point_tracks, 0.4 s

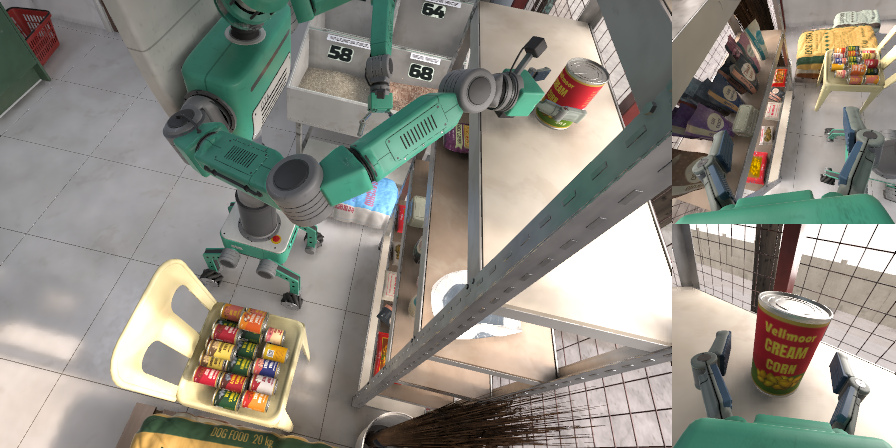R 436 -250 692, 96 -7 28, 21 83 -51, 108. L 145 -289 1184, 2 99 11, -99 3 -13, 116. Base. Camera 1844, 9 -53 -84
0: (510.3, 91.5, 0.659)
1: (544.7, 72.7, 0.724)
2: (580.4, 115.6, 0.659)
10: (378.9, 97.7, 1.171)
11: (358.9, 135.3, 1.175)
12: (399.2, 135.2, 1.193)
base: (0.000, 0.000, 0.000)

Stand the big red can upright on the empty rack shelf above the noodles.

0: (463.0, 89.6, 0.627)
1: (503.4, 70.1, 0.693)
2: (536.6, 114.9, 0.628)
10: (378.6, 97.6, 1.170)
11: (358.6, 135.3, 1.174)
12: (398.9, 135.2, 1.192)
